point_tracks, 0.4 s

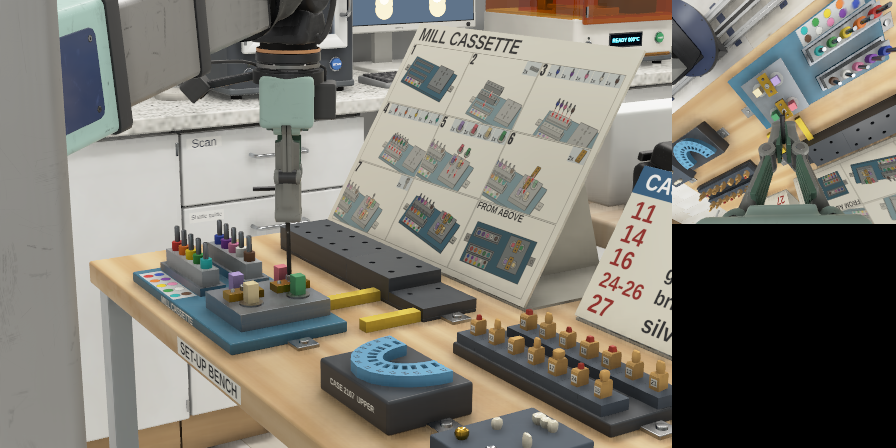R -48 -18 1132, -1 97 25, 2 -25 97, 3. Camera 390, -1 -97 -25
0: (287.3, 86.6, 1.102)
1: (286.7, 207.9, 1.121)
2: (288.0, 202.5, 1.143)

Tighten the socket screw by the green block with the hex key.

0: (286.6, 87.8, 1.101)
1: (278.4, 207.0, 1.129)
2: (296.5, 204.8, 1.137)
